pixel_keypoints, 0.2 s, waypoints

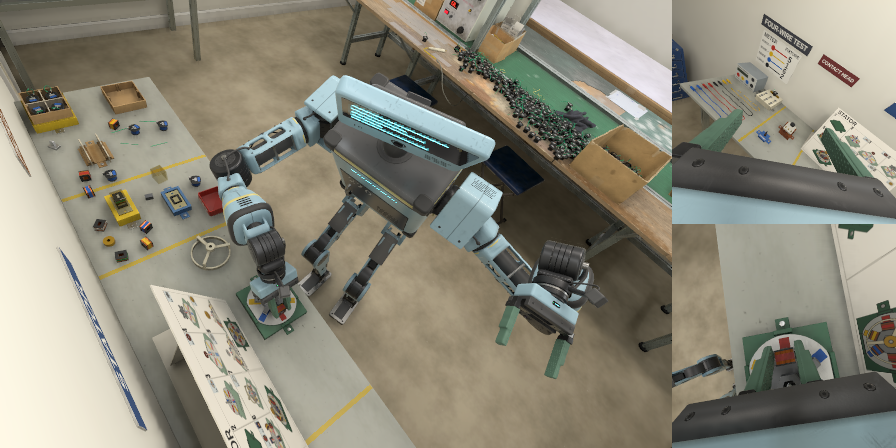R -146 227 954, 9 83 56, -75 42 -51, 29. L 355 243 662, -50 81 -31, -82 -55 -12, 110. Base. Camera 968, 23 -56 -79

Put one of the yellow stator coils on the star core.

R438569483454612487436631481 L709609500 B500500500
